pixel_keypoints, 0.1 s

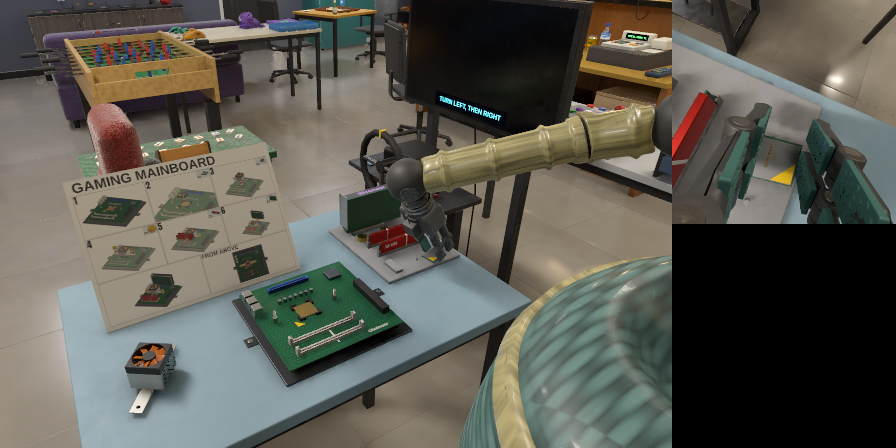R 236 48 1142, 40 59 70, 62 39 -68, 33. Base. Camera 651, -1 -87 -49

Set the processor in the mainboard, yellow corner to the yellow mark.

R585480496591520494607532499 B500500500
